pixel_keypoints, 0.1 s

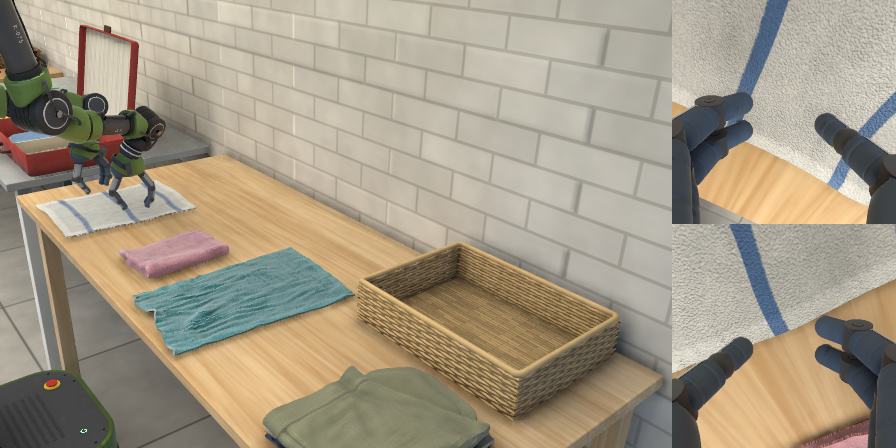R -567 -60 1876, 4 88 47, 94 -19 27, 45, tips 0 -31 145, 12 30 147, -12 30 147. L -725 -119 1998, 10 86 49, -52 47 -71, 45, tips 0 31 145, 12 -30 147, -12 -30 147. Base. Camera 777, 2 -91 -41

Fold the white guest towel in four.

R291415508284478502311470509t500500500i500500500m500500500 L253388517255448519270437513t500500500i500500500m500500500 B500500500
